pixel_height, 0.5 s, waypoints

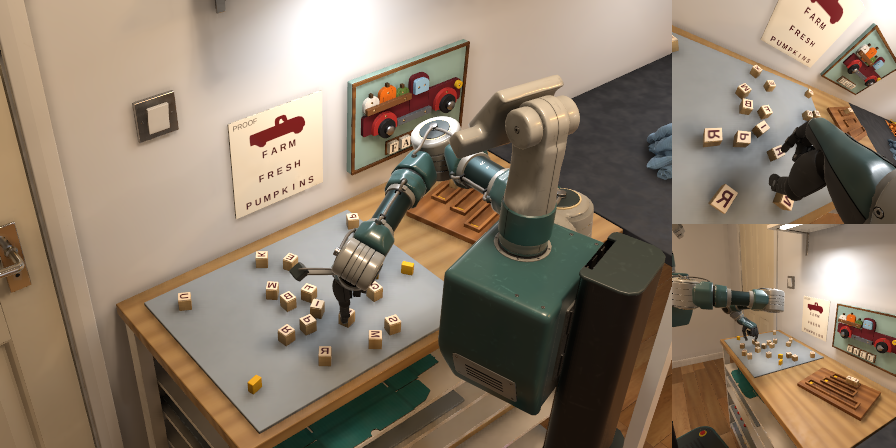R 15 1132 1246, 0 100 1, -9 -1 100, 22, tips 15 21 125, 15 73 125, 6 43 74, -10 40 66, -21 39 59. Base. Camera 1220, 0 60 80, 100 0 0

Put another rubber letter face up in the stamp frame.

R323337073500513500501t500500500i500500500m500500500r500500500l501500500 B500500500
